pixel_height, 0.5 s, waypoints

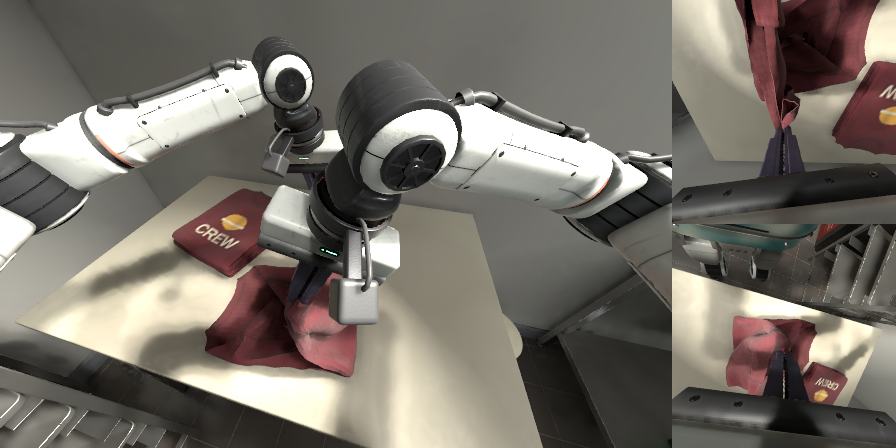R -53 292 174, -34 93 13, -93 -35 14, 4. L -21 292 385, 16 95 27, -98 12 18, 4. Base. Head 0 42. Camera 560, 0 67 74, 100 0 0

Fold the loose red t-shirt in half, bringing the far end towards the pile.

R268304226501500504496 L303218226496500503502 B500500500
